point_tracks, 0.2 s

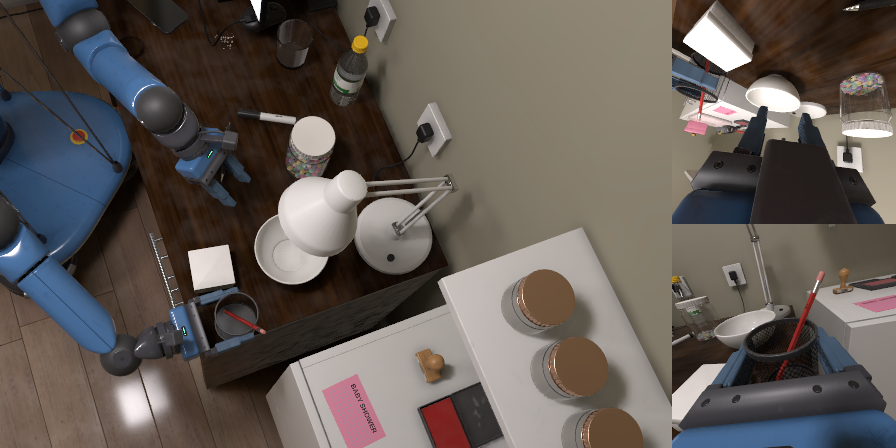R -183 173 1313, 91 -28 30, 36 90 -24, 81. L -191 -67 1304, 46 55 70, 44 -82 36, 46. Camera 1384, 16 -32 -94
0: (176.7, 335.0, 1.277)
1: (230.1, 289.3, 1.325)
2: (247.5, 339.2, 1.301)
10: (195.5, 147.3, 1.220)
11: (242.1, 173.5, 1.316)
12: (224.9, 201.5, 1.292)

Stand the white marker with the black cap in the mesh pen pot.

0: (176.6, 334.9, 1.278)
1: (230.5, 290.8, 1.326)
2: (246.8, 337.7, 1.303)
10: (201.6, 121.0, 1.247)
11: (245.1, 144.7, 1.349)
12: (231.1, 173.0, 1.325)
